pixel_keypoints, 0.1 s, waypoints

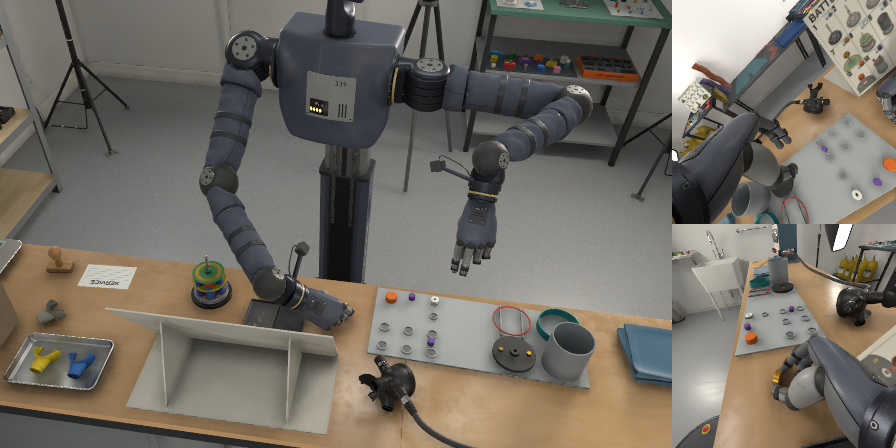R 17 202 1432, 36 22 91, 81 41 -42, 11, tips 16 29 124, 15 64 126, 7 45 65, -10 42 58, -21 41 53. L 263 78 1254, -3 75 66, 27 -63 73, 31, tips 15 -24 125, 24 -70 126, 6 -70 125, -10 -40 66, -21 -39 59. Base. Camera 1112, 3 -75 -66

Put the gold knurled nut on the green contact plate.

R487616500500618501512629499t500498500i500502500m500499501r499500500l500500500 L633489500624543498622564502m500500500r500499500l500500500 B500500500
